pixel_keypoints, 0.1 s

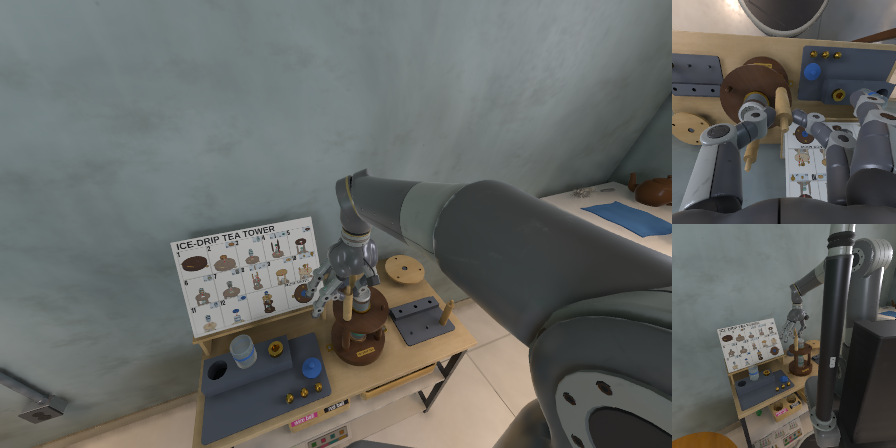R 32 175 606, -5 82 57, -94 15 -29, 18, tips 0 -22 175, 30 94 176, 0 19 177, -30 95 176. Base. Camera 811, 0 -81 -58

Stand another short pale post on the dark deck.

R516550505515601501508604509t500511495i500500500m500482492r500500499 B500500500
